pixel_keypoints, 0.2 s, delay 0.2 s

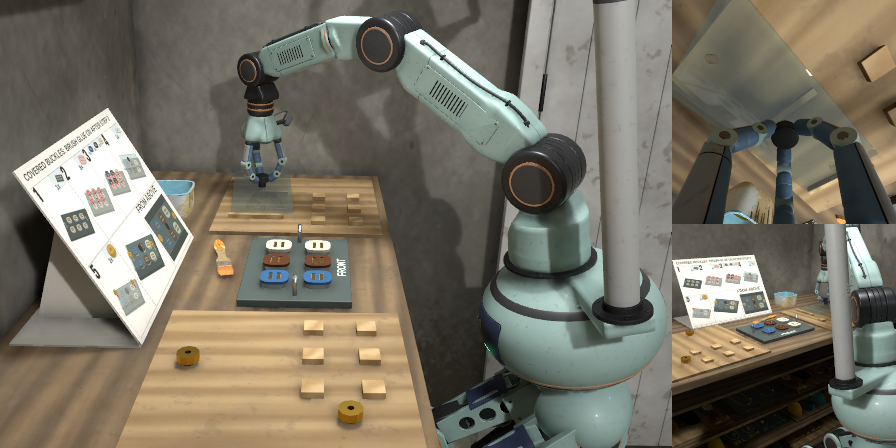R -174 -115 1628, -2 91 42, 37 40 -84, 25, tips 0 -19 146, 18 11 146, -19 11 146. Base. Camera 539, 3 -93 -36

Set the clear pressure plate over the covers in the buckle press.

R426321486425394482428400489t500522489i474485483m526485483
